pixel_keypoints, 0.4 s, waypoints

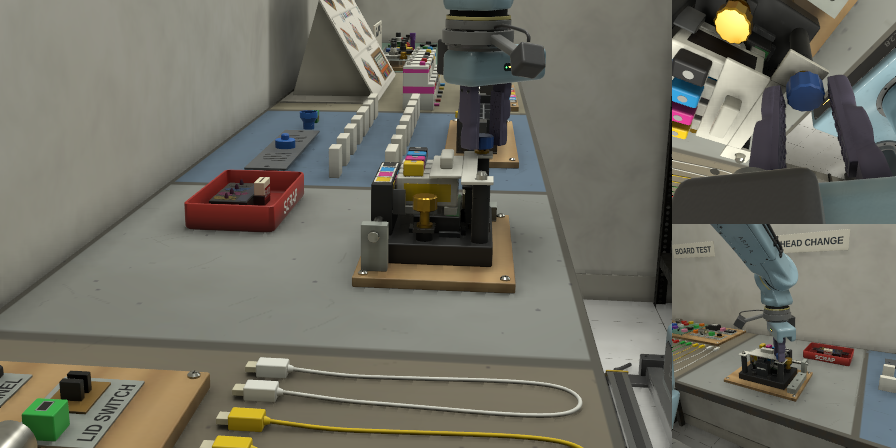R 139 -88 985, 0 96 27, 82 -15 55, 27. Base. Camera 1141, -1 -96 -27

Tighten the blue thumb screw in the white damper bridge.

R651186496646375487646362506 B500499500
